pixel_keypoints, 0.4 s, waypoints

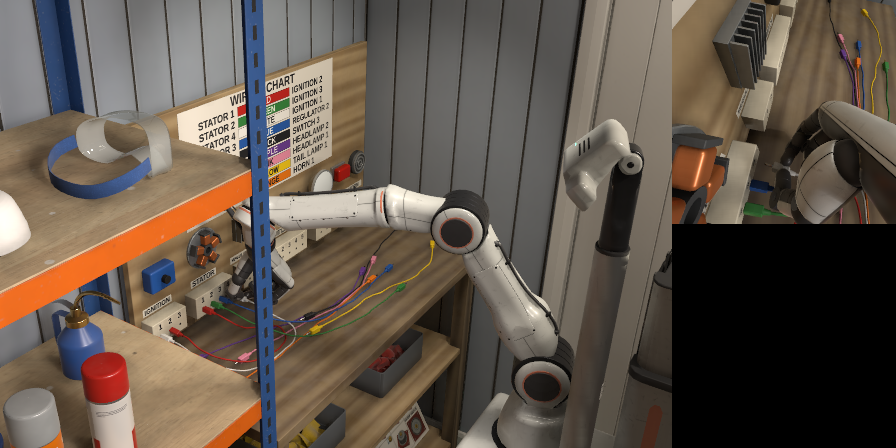R -219 177 1795, -52 78 36, 64 7 77, 0, tips 24 53 154, 26 80 157, 9 64 89, -15 61 80, -31 59 72. Base. Camera 1011, 1 -89 -45

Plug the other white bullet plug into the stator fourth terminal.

R430552504401611501406610501t505520489i504481488m500500500r500500500l501499501 B500500500
